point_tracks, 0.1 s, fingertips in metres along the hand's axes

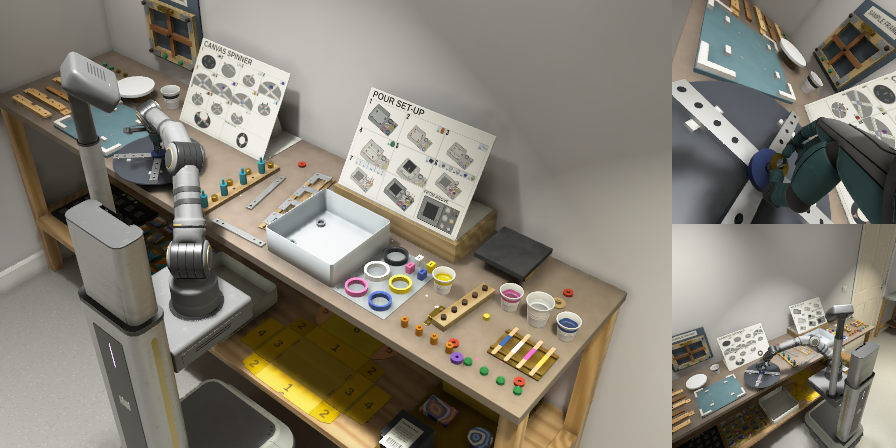R -566 -241 2493, 0 80 60, -5 -60 80, 10, tips 15 23 91, 15 54 92, 5 38 54. Base. Camera 2248, -1 -79 -61
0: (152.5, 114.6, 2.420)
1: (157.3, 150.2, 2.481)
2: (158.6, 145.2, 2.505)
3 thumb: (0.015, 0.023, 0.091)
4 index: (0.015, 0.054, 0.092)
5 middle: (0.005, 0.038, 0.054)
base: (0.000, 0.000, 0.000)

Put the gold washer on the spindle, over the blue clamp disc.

0: (153.1, 118.3, 2.427)
1: (158.1, 152.8, 2.492)
2: (158.9, 149.5, 2.508)
3 thumb: (0.015, 0.026, 0.089)
4 index: (0.016, 0.049, 0.090)
5 middle: (0.005, 0.037, 0.055)
